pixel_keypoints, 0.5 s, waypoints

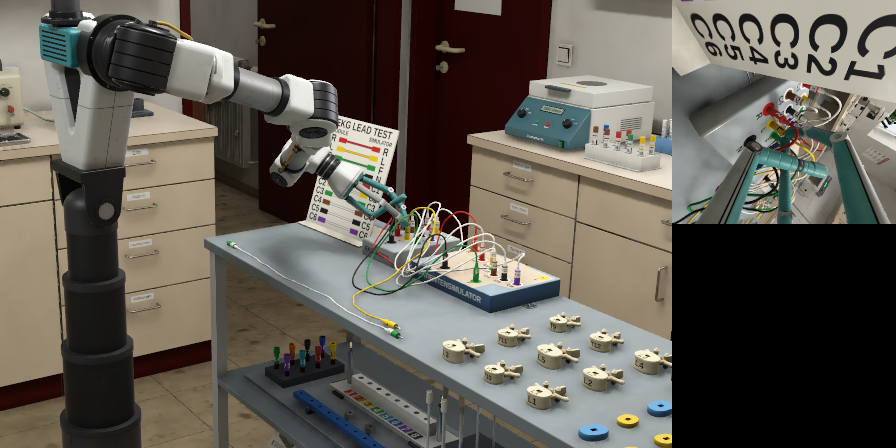R 157 1 2427, 80 61 1, 56 -73 -38, 33, tips 0 53 154, 6 5 197, -6 6 198. Base. Camera 763, 2 -96 -28

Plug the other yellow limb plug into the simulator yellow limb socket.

R525452500558514501574485499t500500500i506502501m495501501
